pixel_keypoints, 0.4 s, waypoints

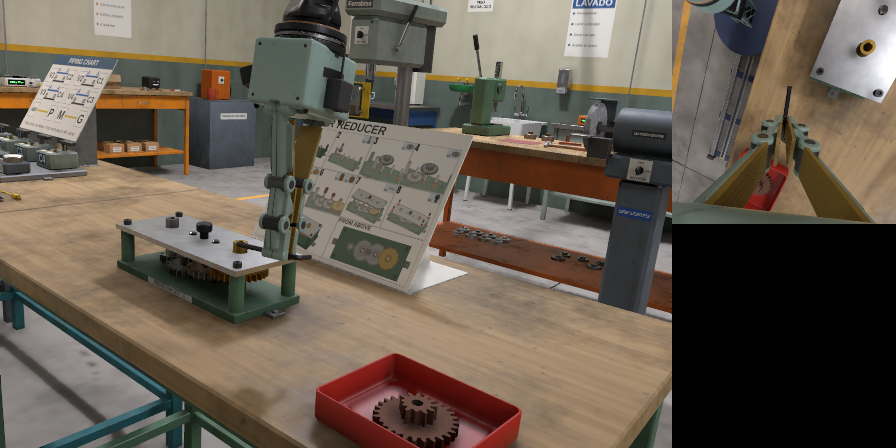R -70 22 765, -15 98 8, 45 -1 89, 5. Base. Camera 356, 7 -97 -24

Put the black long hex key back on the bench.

R452390470445534496448528492 B500500500
